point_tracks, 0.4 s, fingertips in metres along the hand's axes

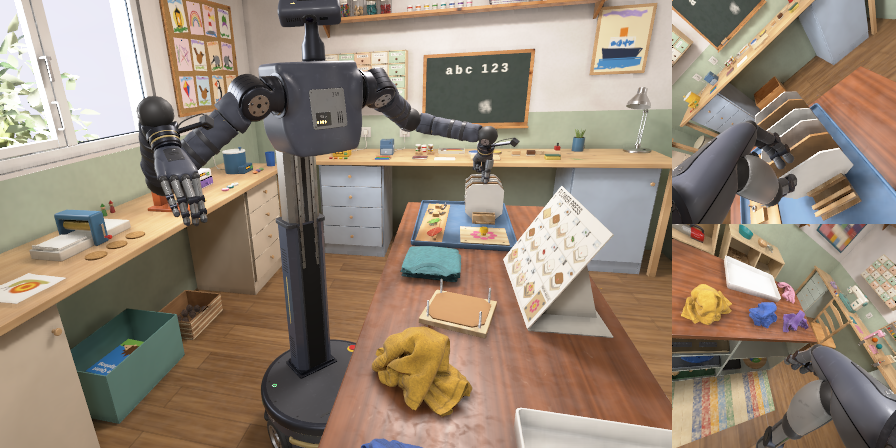R -302 -27 883, 5 94 34, 56 25 -79, 96, tips 15 -12 123, 21 106 124, 4 106 125, -13 107 122, -28 104 102. L 622 -184 1750, 3 94 34, -26 33 -91, 14, tips 15 -33 124, 23 -61 125, 6 -61 125, -10 -40 66, -21 -39 59. Base. Camera 629, -5 -94 -34
0: (181.4, 152.9, 0.842)
1: (183.3, 203.9, 0.928)
2: (199.6, 216.6, 0.837)
3 thumb: (0.015, -0.012, 0.123)
4 index: (0.021, 0.106, 0.124)
5 middle: (0.004, 0.106, 0.125)
6 ring: (-0.013, 0.107, 0.122)
7 little: (-0.028, 0.104, 0.102)
10: (487.3, 149.8, 1.710)
11: (485.0, 179.6, 1.735)
12: (484.5, 177.7, 1.766)
13 thumb: (0.015, -0.033, 0.124)
14 index: (0.023, -0.061, 0.125)
15 middle: (0.006, -0.061, 0.125)
16 ring: (-0.010, -0.040, 0.066)
17 little: (-0.021, -0.039, 0.059)
base: (0.000, 0.000, 0.000)

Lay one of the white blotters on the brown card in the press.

0: (181.2, 153.0, 0.842)
1: (183.0, 204.0, 0.928)
2: (199.3, 216.7, 0.837)
10: (487.0, 150.3, 1.710)
11: (484.8, 180.1, 1.735)
12: (484.4, 178.2, 1.765)
17 little: (-0.021, -0.040, 0.059)
